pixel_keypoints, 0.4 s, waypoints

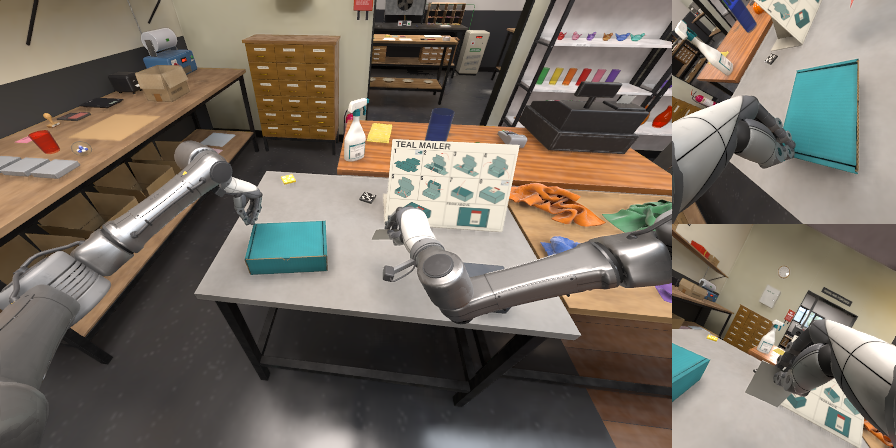R 140 12 662, -16 13 98, 2 -99 13, 0, tips 17 42 133, 25 54 135, 6 55 135, -11 50 131. L -260 -13 786, -13 81 58, -71 33 -62, 0, tips 17 -44 134, 25 -55 135, 7 -54 135, -11 -55 131. Base. Head 3 42. Camera 664, 0 -74 -68

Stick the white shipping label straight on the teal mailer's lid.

R540482532525500526525489526t497513495i498492497m500496498r500500500 L410439501410494500416491500t500497498i499502499m500501499r500499500 B500500500
